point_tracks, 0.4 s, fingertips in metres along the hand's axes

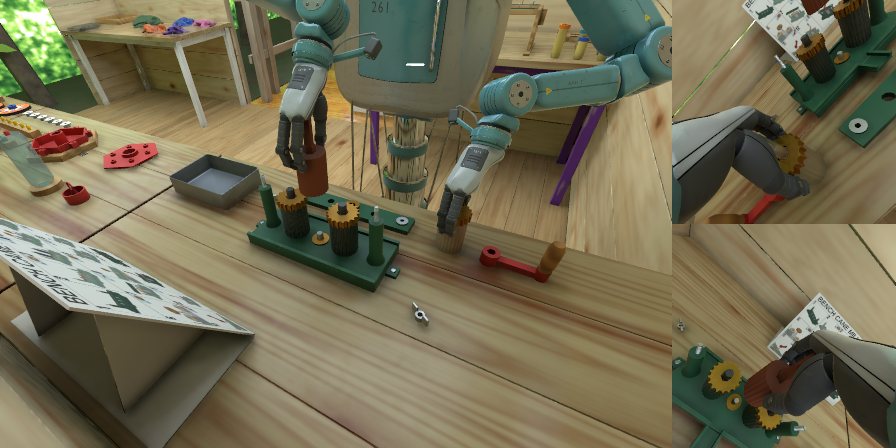R -45 -116 557, 7 76 64, -50 58 -64, 46, tips 15 16 125, 22 77 125, 4 75 126. L 226 -14 628, 6 76 64, 60 -54 58, 68, tips 15 -4 125, 21 -88 125, 4 -87 126. Base. Camera 484, -7 -76 -64
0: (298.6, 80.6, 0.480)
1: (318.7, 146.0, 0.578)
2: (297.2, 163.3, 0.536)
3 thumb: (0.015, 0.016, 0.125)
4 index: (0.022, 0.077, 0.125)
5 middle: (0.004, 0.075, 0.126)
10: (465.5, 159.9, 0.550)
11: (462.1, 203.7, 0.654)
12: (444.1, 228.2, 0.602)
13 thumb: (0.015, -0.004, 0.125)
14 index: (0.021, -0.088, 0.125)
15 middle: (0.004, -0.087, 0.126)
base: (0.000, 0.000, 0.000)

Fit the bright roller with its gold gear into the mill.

0: (298.2, 77.8, 0.478)
1: (316.2, 145.7, 0.571)
2: (299.5, 159.1, 0.539)
3 thumb: (0.018, 0.052, 0.114)
4 index: (0.020, 0.053, 0.119)
5 middle: (0.005, 0.059, 0.120)
10: (466.2, 163.0, 0.554)
11: (462.6, 206.3, 0.657)
12: (444.9, 230.7, 0.606)
13 thumb: (0.015, -0.005, 0.125)
15 middle: (0.004, -0.088, 0.126)
